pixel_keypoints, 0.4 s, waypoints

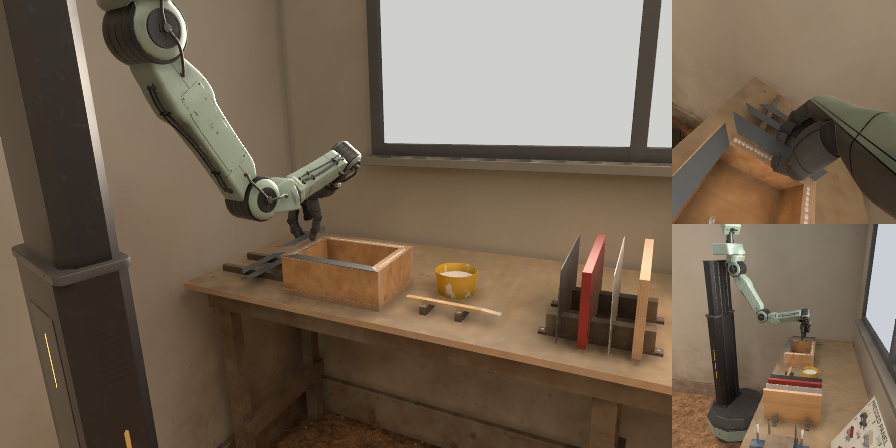R -87 28 1545, 1 97 25, -83 -13 53, 26, tips 20 34 149, 30 79 150, 8 79 150, -14 52 67. Base. Camera 580, -6 -96 -27

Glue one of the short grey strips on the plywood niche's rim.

R470458499475520502466517497t501509498i499495499m500495498r500500500 B500500500
